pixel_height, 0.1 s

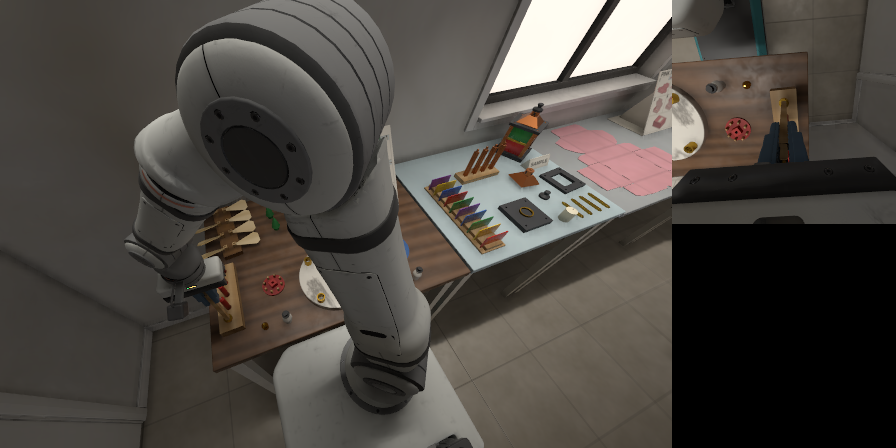R -284 550 229, -2 100 -1, -93 -3 -36, 9. Base. Camera 728, 0 78 63, 100 0 0

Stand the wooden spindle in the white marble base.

R208297182501500498491 B500500500
